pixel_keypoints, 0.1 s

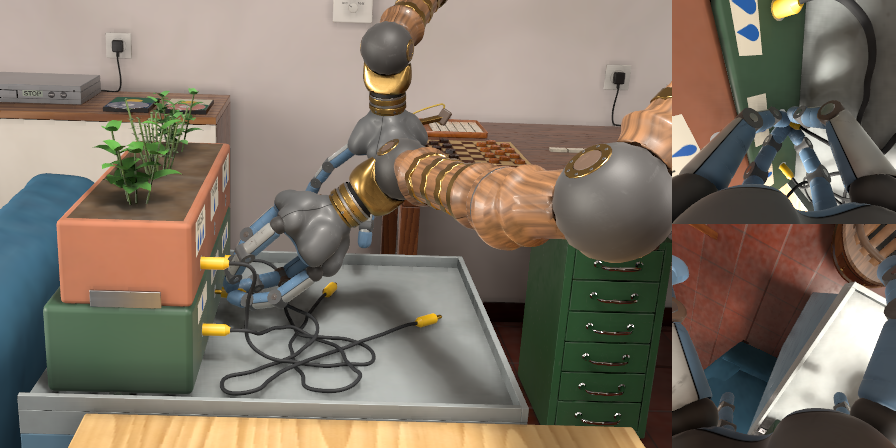R 90 -29 1534, 4 87 49, -32 48 -82, 195, tips 0 -136 159, 137 0 162, 0 138 162, -139 0 162. L -141 81 1242, -82 55 17, 40 35 85, 5, tips 0 19 177, 5 4 175, -5 -6 174, -20 -1 178. Camera 510, 3 -95 -30

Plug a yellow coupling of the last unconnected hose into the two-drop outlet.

R551378500t500500500i501500499m500500500r500500500 L470526503397588498391581501t500483490i482496487m505518487r525507484
